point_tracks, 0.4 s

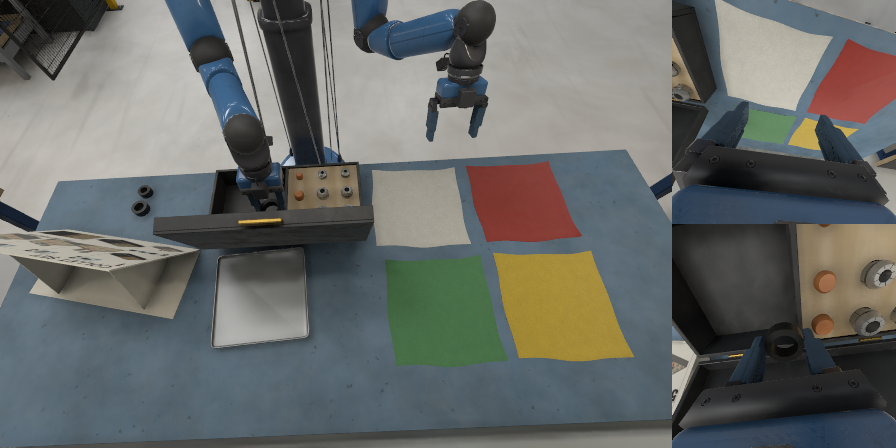R -166 -49 768, 4 55 83, 100 -9 1, 52. L 280 -221 737, 6 73 68, 100 -9 0, 94. Base. Camera 788, -4 -46 -89
0: (257.3, 170.6, 0.668)
1: (255.1, 204.9, 0.768)
2: (283.6, 202.5, 0.768)
10: (461.4, 79.6, 0.656)
11: (474.1, 129.7, 0.737)
12: (427.3, 133.9, 0.737)
base: (0.000, 0.000, 0.000)

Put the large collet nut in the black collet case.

0: (281.8, 171.5, 0.664)
1: (278.9, 204.8, 0.766)
2: (303.4, 202.6, 0.766)
10: (461.3, 79.4, 0.656)
11: (474.0, 129.5, 0.737)
12: (427.2, 133.7, 0.737)
